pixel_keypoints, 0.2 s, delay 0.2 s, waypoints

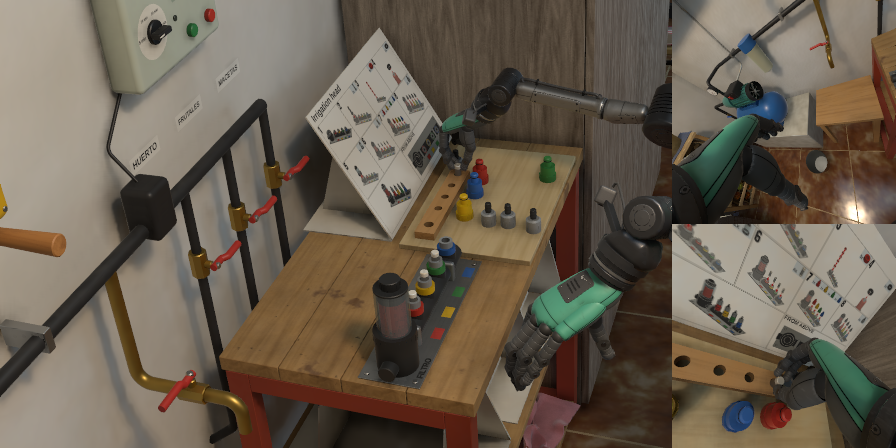R 255 -127 2286, 8 84 54, -78 -29 56, 9, tips 15 34 125, 24 58 126, 6 59 125, -10 40 66, -22 39 60. L 276 167 1345, 12 84 54, 98 -18 7, 96, tips 15 12 123, 21 -106 124, 4 -106 125, -13 -107 122, -28 -104 102. Base. Camera 1970, -11 -83 -54

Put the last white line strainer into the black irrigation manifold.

R619332500624410501617406499t500499500i500501499m500495500r500501500l500500500 L722583500 B500500500
